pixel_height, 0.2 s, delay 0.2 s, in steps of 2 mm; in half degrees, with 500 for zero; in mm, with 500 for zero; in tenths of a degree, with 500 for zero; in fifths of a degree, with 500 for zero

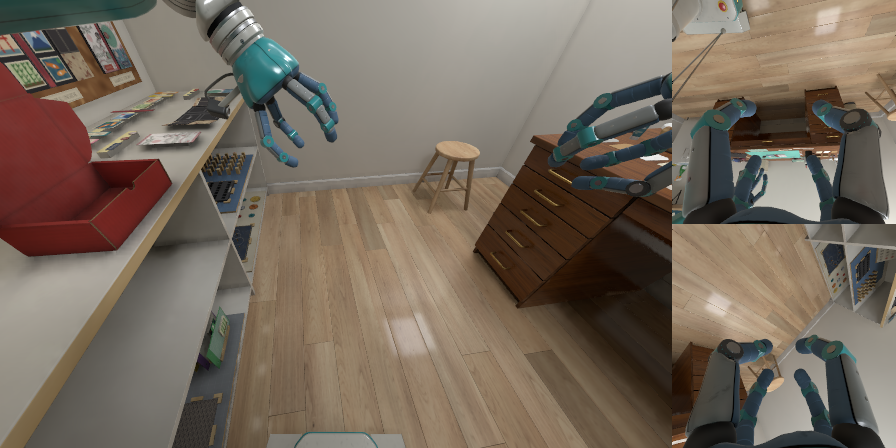R 282 118 243, -24 80 55, -5 -57 82, 38, tips 0 -26 123, 26 0 123, 0 26 123, -26 0 123. L -37 131 342, 56 83 -2, -56 40 73, 83, tips 0 48 124, 47 0 124, 0 -48 123, -48 0 123. Base. Head 0 42. Camera 1114, 0 67 74, 100 0 0

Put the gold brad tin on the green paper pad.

R577159498500500500501t500500500i500500500m500501500r499500500 L311137492500500500501t500500500i500500500m500500500r500500500 B499496541
